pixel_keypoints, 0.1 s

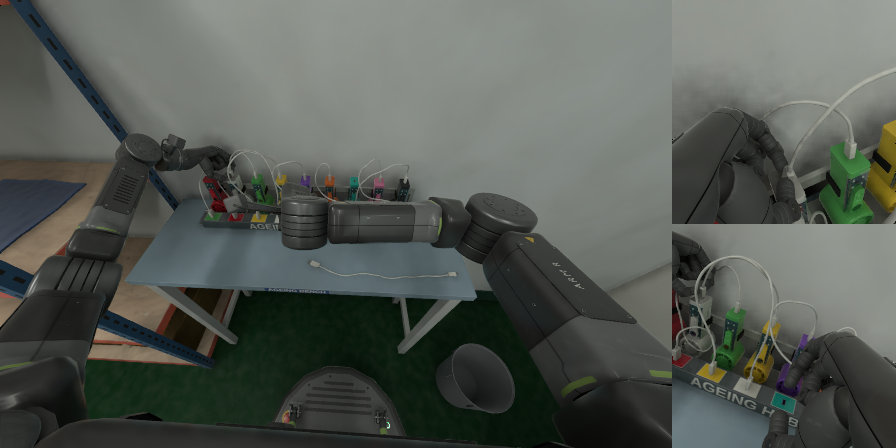R -125 -22 538, -36 40 84, 5 -89 45, 12, tips 18 27 107, 18 66 107, 6 43 74, -10 40 66, -21 39 60. L -321 -152 693, 52 51 69, -14 84 -52, 1, tips 17 -36 106, 19 -57 109, 6 -45 63, -10 -43 55, -22 -42 51. Base. Camera 580, 0 -65 -76

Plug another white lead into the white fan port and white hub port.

R457445500446496497448474503t500500500i500500500m500500500l500500500 L361379510395428509396425503t502482489i503518488m500500500r500500500l500500500 B500500500
